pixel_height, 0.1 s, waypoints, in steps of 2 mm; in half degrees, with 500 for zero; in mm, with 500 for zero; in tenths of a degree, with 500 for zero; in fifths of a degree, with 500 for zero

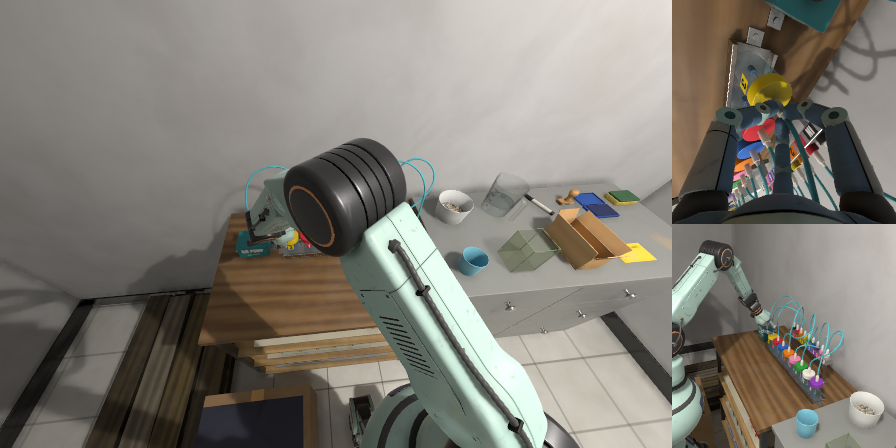R -167 625 497, 2 81 58, 5 -58 81, 7, tips 0 -16 147, 9 3 141, -9 3 141. Base. Head -6 50. Camera 1552, 0 76 64, 100 0 0

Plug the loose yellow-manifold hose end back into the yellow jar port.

R287233454498500499505t500506500i477493484m524492484 B500500500 E496500
